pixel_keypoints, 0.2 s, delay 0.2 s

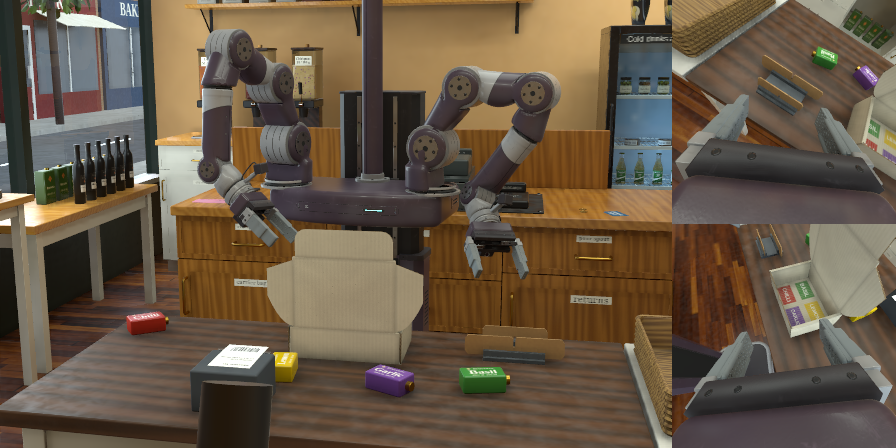R -120 29 1884, 69 68 -25, -39 6 -92, 94. L 353 100 1835, 11 73 -67, -98 -4 -20, 94. Base. Camera 593, -1 -98 -19

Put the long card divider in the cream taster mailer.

R409463500456515500433521500 L650507500 B509605557
